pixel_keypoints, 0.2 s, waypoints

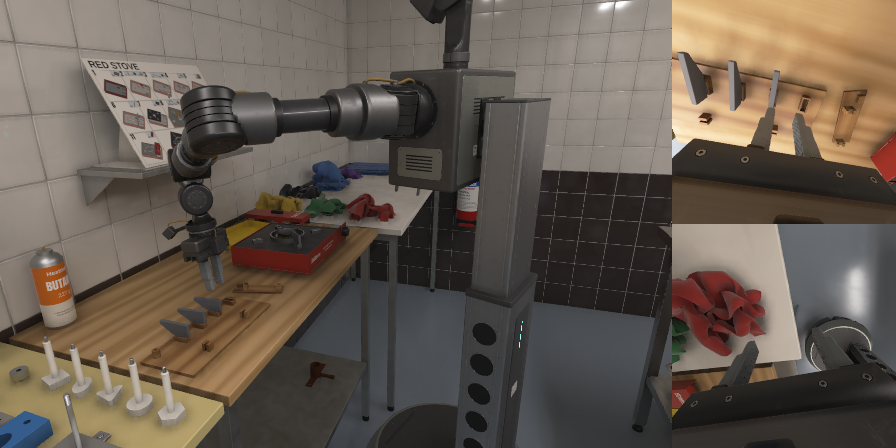R 285 -135 1685, -6 90 44, 93 20 -29, 76. L -292 140 1017, 14 96 26, 37 -29 88, 26. Camera 513, -2 -95 -30

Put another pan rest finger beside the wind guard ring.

R574405500 L361526487378591487367604486
